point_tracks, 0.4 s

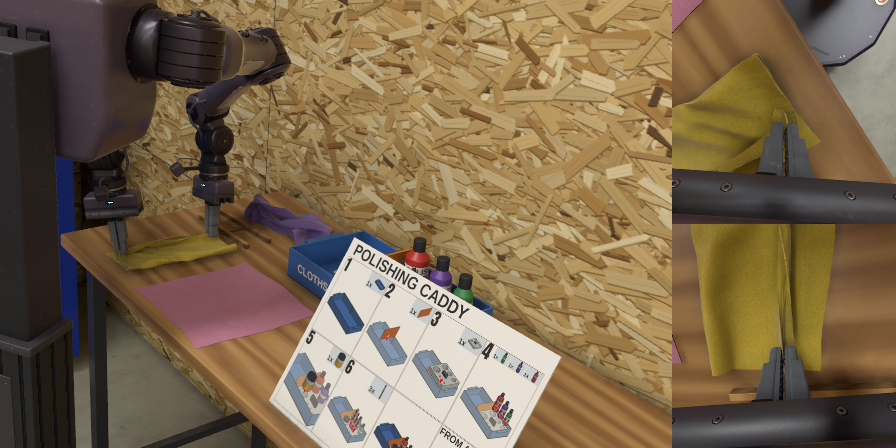R -279 16 2005, -6 98 21, -58 -20 79, 2. L -455 50 1890, 9 95 31, -100 7 7, 3. Base. Camera 846, 8 -92 -39
0: (212.5, 177.6, 1.979)
1: (213.3, 231.4, 1.996)
2: (208.5, 229.3, 2.013)
10: (110.8, 192.1, 1.853)
11: (114.9, 246.8, 1.891)
12: (125.3, 246.1, 1.890)
base: (0.000, 0.000, 0.000)

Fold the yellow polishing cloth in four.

0: (212.6, 178.3, 1.981)
1: (213.4, 232.0, 1.998)
2: (208.9, 230.0, 2.015)
10: (110.6, 192.8, 1.856)
11: (114.9, 247.5, 1.893)
12: (124.5, 246.8, 1.891)
base: (0.000, 0.000, -0.001)
